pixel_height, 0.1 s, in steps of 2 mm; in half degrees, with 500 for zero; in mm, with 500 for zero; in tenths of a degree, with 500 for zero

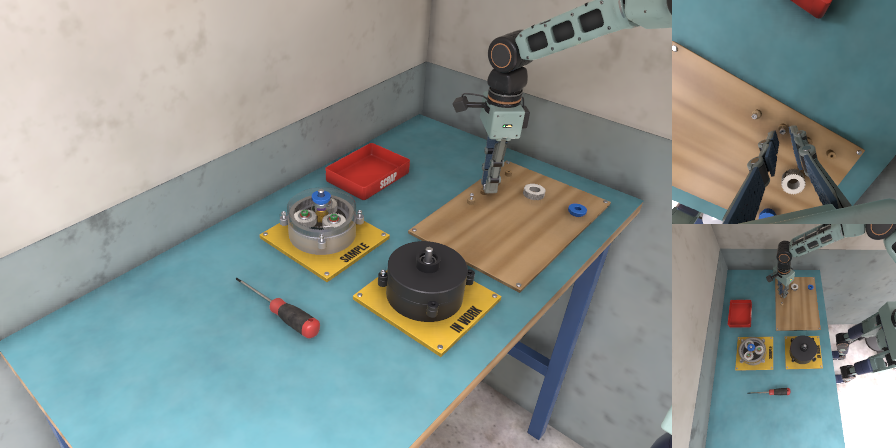R 320 680 1054, 0 100 0, -2 0 100, 22. Base. Camera 1583, -1 60 80, 100 1 0

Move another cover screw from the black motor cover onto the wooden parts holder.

R489179451
